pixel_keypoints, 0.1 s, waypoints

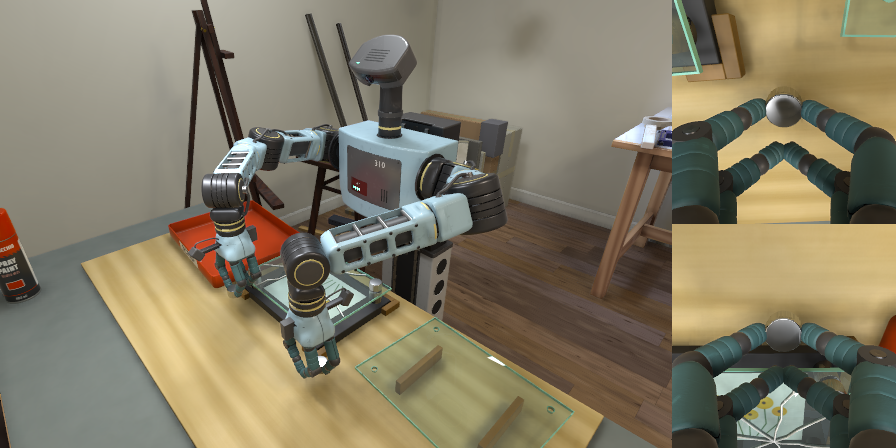R -206 130 876, 3 88 48, -67 -33 66, 21, tips 19 -19 130, 19 19 130, -19 5 127, -19 -6 127. L -43 250 715, 2 88 47, 60 36 -71, 22, tips 18 19 130, 19 -19 131, -19 -5 126, -19 6 126. Base. Camera 613, -2 -88 -47

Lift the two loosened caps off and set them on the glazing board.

R397547521408620524402612513t500516494i500476489m500487493r500513493 L472646515481729523471716506t500483494i501527488m500512493r500488493 B499500500
